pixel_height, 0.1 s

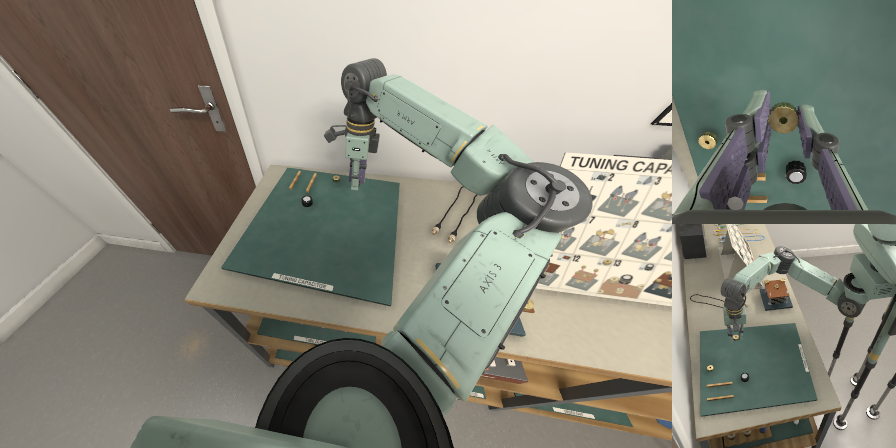R 56 384 515, 0 100 1, -22 1 -97, 24. Base. Camera 494, 0 74 67, 100 0 0

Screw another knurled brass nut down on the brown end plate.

R373187121498477500492 B500500500
